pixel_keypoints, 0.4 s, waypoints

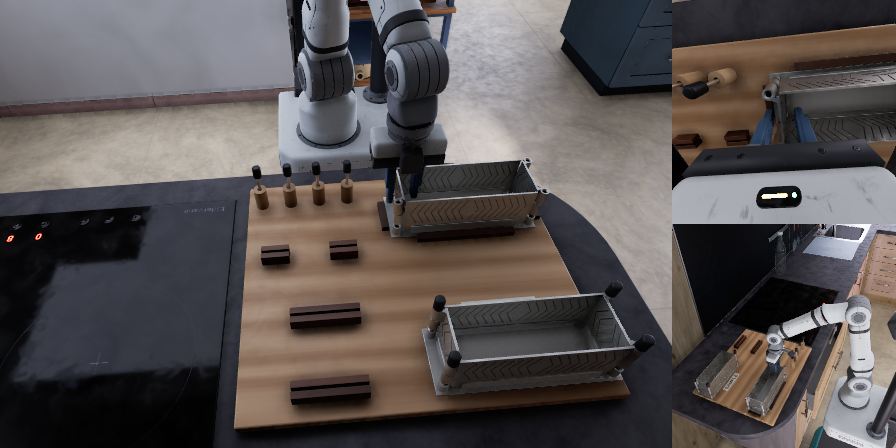R 112 -57 758, 2 66 75, 100 -7 3, 29. Base. Camera 626, -2 -65 -76

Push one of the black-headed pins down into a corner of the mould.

R571326450549420457579417457 B500500500
